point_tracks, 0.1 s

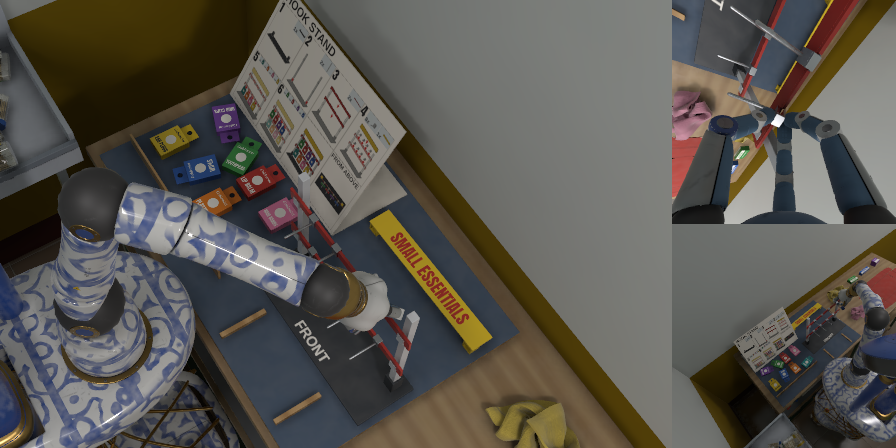R 78 136 1494, 38 17 91, 73 -66 -18, 8, tips 0 -20 147, 7 4 146, -6 4 147. Base. Camera 1674, 5 -48 -87
0: (356.3, 298.8, 1.385)
1: (376.4, 311.6, 1.496)
2: (389.1, 300.5, 1.491)
3: (0.000, -0.020, 0.147)
4: (0.007, 0.004, 0.146)
5: (-0.006, 0.004, 0.147)
base: (0.000, 0.000, 0.000)

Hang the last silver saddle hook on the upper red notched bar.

0: (355.3, 299.0, 1.384)
1: (376.5, 311.2, 1.496)
2: (390.4, 298.8, 1.490)
3: (0.000, -0.022, 0.147)
4: (0.009, 0.005, 0.146)
5: (-0.008, 0.005, 0.147)
